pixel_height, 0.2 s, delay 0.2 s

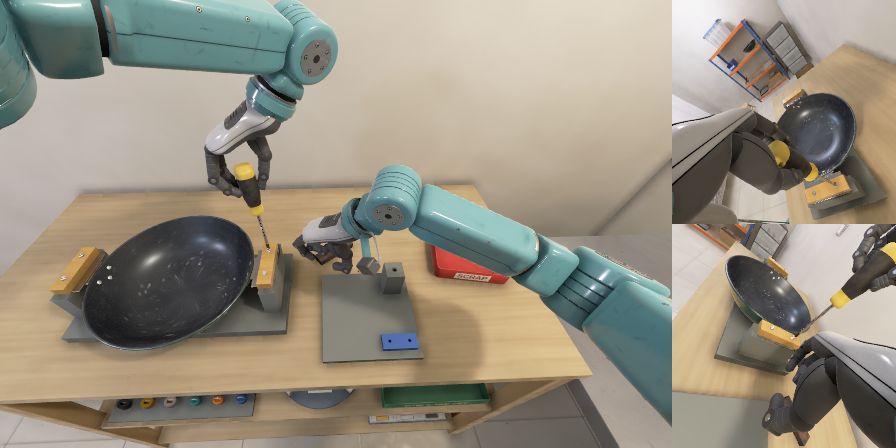R -23 434 313, 0 100 0, -90 0 44, 23, tips 16 21 106, 17 73 108, 6 44 74. L -145 276 359, 0 100 0, 96 0 27, 23, tips 16 -26 124, 25 -64 126, 6 -63 126. Base. Head -3 46. Camera 576, 0 72 70, 100 0 0

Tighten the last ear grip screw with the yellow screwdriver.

R323263142t500500500i500500500m500500500 L247186294500574500485t503479494i497512496m499508496
